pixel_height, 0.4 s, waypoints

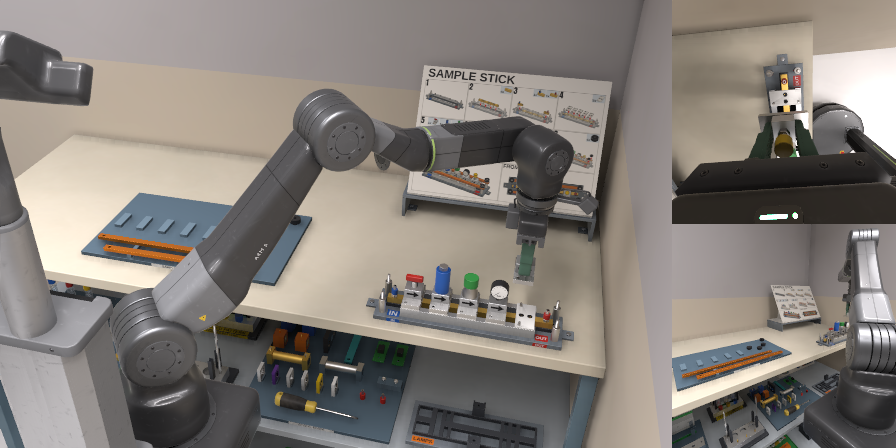R 340 781 1079, 0 100 0, -27 0 -96, 29. Base. Camera 933, -1 54 84, 100 1 0

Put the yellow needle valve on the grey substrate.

R529293086500500500489 B500500500
